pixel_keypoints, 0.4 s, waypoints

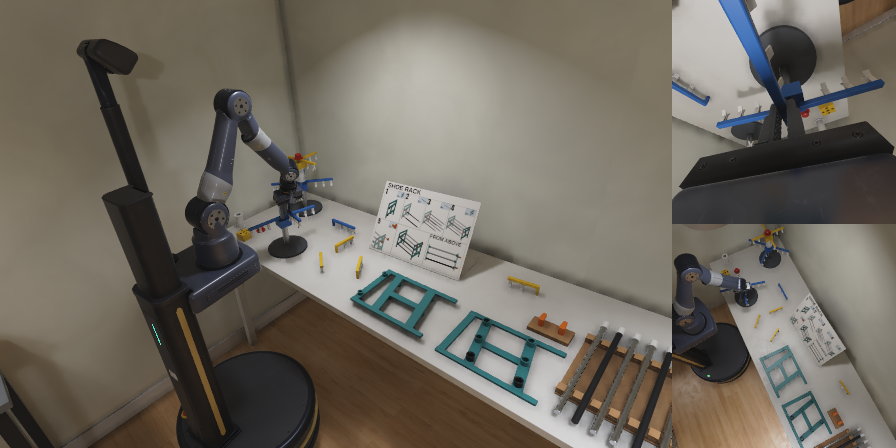R -205 -54 1709, -11 68 73, -83 34 -44, 11. Base. Camera 960, -10 -87 -48

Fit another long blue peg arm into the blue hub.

R451452504452482502449484505 B500500500
